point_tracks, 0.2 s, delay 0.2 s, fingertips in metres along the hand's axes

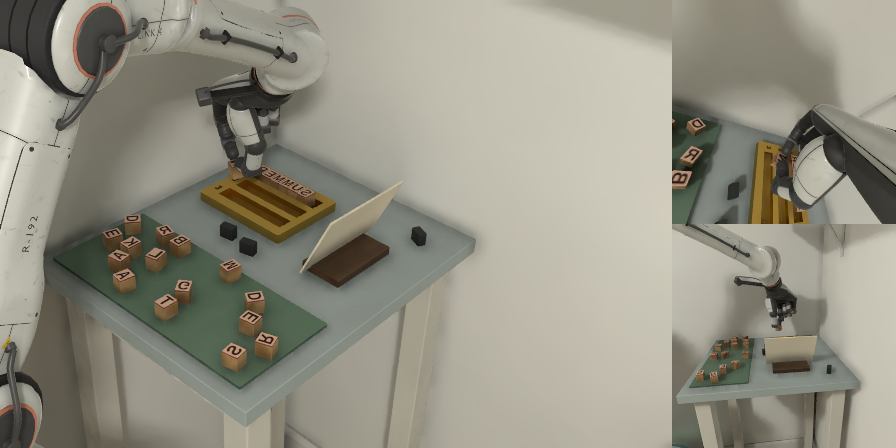R -149 -92 1350, -5 78 62, -44 -57 69, 4, tips 25 48 154, 26 83 157, 9 64 89, -14 60 80, -31 60 73. Camera 769, 6 -83 -55
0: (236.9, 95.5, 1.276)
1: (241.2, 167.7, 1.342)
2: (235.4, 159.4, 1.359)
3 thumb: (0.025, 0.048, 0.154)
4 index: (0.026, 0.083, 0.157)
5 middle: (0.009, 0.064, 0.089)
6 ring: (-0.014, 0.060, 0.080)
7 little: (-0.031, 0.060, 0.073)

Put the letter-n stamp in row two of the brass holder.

0: (247.5, 94.7, 1.332)
1: (250.2, 162.4, 1.402)
2: (242.3, 156.7, 1.412)
3 thumb: (0.025, 0.052, 0.152)
4 index: (0.026, 0.079, 0.154)
6 ring: (-0.014, 0.060, 0.079)
